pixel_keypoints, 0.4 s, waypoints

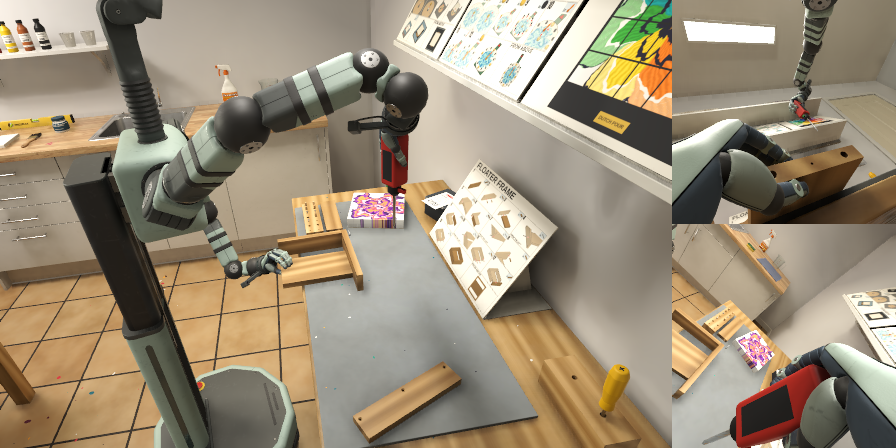R 105 -132 853, 4 76 64, -1 -64 77, 25, tips -17 18 96, 18 50 103, 5 61 105, -12 61 102. L -159 140 1303, 73 38 -57, -4 86 52, 12, tips 11 -24 104, 15 -48 105, 2 -50 105, -10 -51 102. Base. Camera 816, -7 -85 -53

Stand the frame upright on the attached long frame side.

R553318500551407507549396494t524546483i499480489m499485495r503491498 L431487457452528464454520470t506466483i502518492m502512494r501506498 B500500500
